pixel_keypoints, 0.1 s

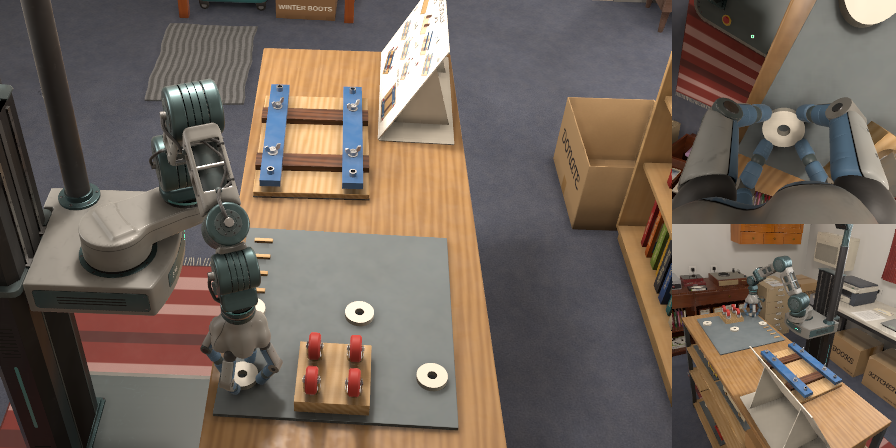R -173 272 1613, -3 75 66, 95 22 -21, 52, tips 0 -35 157, 35 0 157, 0 36 157, -36 0 157. Base. Camera 1308, 2 -75 -67

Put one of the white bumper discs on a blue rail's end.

R403652500392711499420723501t500504499i495500498m500493498r506500498 B500500500
